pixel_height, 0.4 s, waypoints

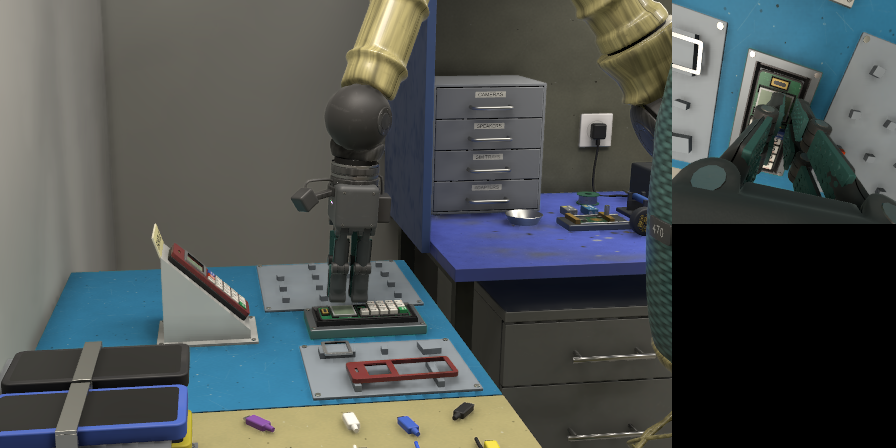R 16 392 1200, -6 100 -1, -15 0 99, 11. Camera 440, 0 25 97, 100 0 0

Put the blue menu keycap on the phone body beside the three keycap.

R346292040500500500495
